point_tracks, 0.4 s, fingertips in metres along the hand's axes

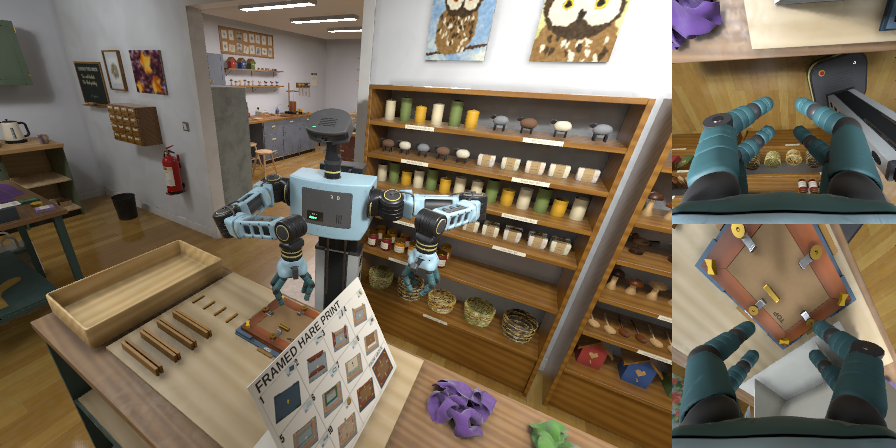R -129 212 938, -3 91 42, 95 -11 31, 59, tips 18 -37 131, 19 38 131, -19 37 131, -19 -38 131. L 254 195 966, -4 90 42, -82 -27 51, 21, tips 18 19 131, 19 -19 131, -19 -19 131, -19 19 131. Base. Camera 787, 4 -91 -42
0: (290.9, 259.7, 0.888)
1: (278.7, 296.5, 0.926)
2: (304.8, 291.8, 0.951)
3 thumb: (0.018, -0.037, 0.131)
4 index: (0.019, 0.038, 0.131)
5 middle: (-0.019, 0.037, 0.131)
6 ring: (-0.019, -0.038, 0.131)
10: (423.8, 252.6, 0.915)
11: (411.3, 283.9, 0.977)
12: (424.1, 288.9, 0.956)
13 thumb: (0.018, 0.019, 0.131)
14 index: (0.019, -0.019, 0.131)
15 middle: (-0.019, -0.019, 0.131)
16 ring: (-0.019, 0.019, 0.131)
base: (0.000, 0.000, 0.000)

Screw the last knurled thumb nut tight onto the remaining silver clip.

done
